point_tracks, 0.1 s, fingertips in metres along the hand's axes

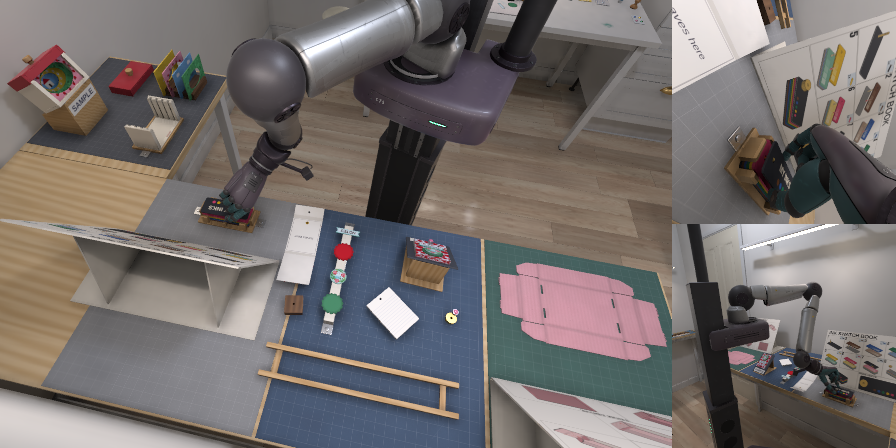R -257 -38 897, -65 33 69, -18 81 -56, 27, tips 14 18 125, 15 74 125, 6 45 63, -10 44 56, -22 41 50. Base. Camera 1644, 4 -55 -83
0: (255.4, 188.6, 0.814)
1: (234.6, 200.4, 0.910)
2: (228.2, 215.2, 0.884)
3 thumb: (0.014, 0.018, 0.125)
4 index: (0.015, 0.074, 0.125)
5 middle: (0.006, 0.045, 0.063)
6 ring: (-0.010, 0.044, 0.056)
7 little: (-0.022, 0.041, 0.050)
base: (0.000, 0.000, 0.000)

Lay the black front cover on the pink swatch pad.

0: (254.8, 188.3, 0.815)
1: (233.1, 202.5, 0.907)
2: (228.7, 212.4, 0.889)
3 thumb: (0.016, 0.029, 0.123)
4 index: (0.016, 0.064, 0.123)
5 middle: (0.006, 0.044, 0.064)
6 ring: (-0.010, 0.044, 0.055)
7 little: (-0.022, 0.042, 0.050)
